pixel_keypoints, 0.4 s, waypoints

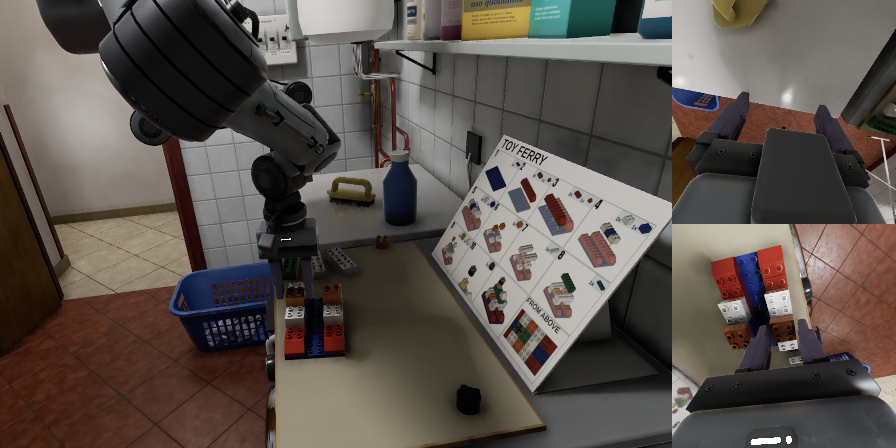R -72 112 732, 6 91 40, -100 6 2, 39. L -86 -144 1178, 7 91 40, 17 39 -91, 94. Base. Camera 474, -7 -91 -40

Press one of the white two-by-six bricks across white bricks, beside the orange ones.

R463464551487553551452559544 L464357500 B500500500
